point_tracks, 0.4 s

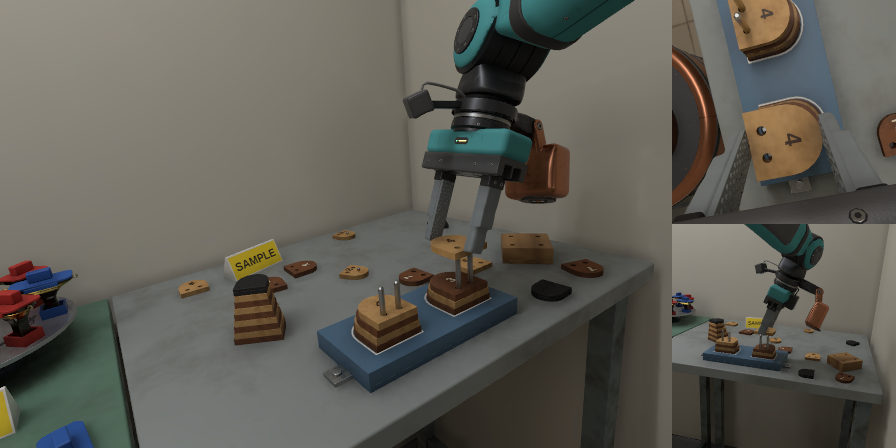R 137 15 472, -21 97 9, -51 -19 84, 52. Camera 263, -11 -95 -28
0: (477.5, 133.1, 0.462)
1: (477.2, 242.4, 0.442)
2: (430.9, 229.4, 0.503)

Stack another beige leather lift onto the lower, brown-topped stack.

0: (477.7, 149.0, 0.466)
1: (474.1, 256.7, 0.451)
2: (434.7, 244.3, 0.502)
